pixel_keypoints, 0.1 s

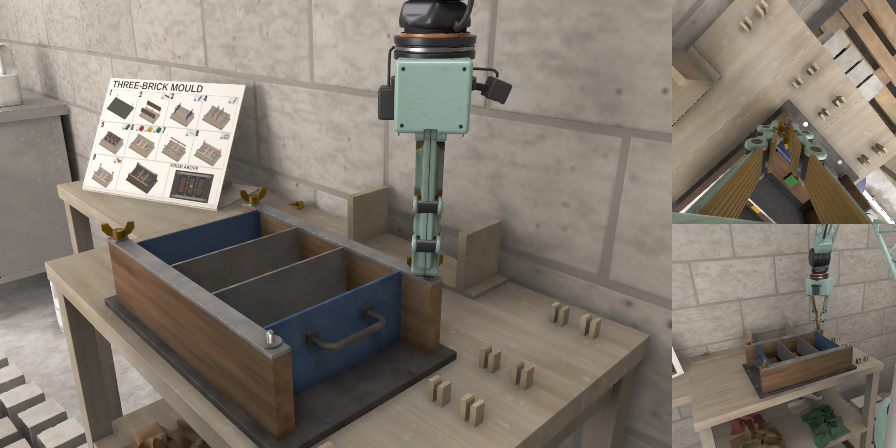R 113 36 747, 1 94 35, -16 35 -92, 16. Base. Camera 448, -2 -94 -35

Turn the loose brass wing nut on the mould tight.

R592403500589535494587548506 B500500500
